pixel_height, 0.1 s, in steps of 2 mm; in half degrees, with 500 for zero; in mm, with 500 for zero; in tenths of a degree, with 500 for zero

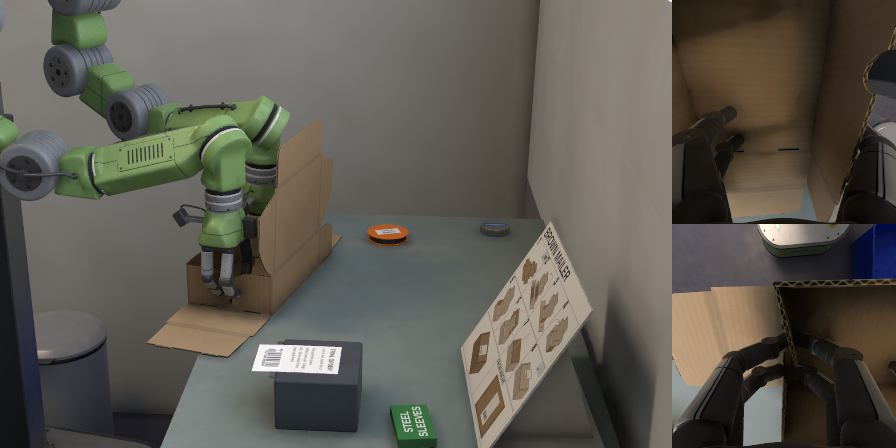R -174 707 1558, 1 100 0, 32 0 95, 0, tips 19 2 143, 18 16 145, -18 7 137, -18 -7 137. L -142 716 1733, -8 100 3, -94 -9 32, 109, tips 18 64 147, 18 -61 147, -18 -57 148, -18 65 146. Base. Camera 1519, 0 35 94, 100 0 0

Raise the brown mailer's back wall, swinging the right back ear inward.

R229298399500500501500t500510494i500489496m500489494r500511494 L252258399501500504503t500502500i500498500m500500500r500502500 B500500500
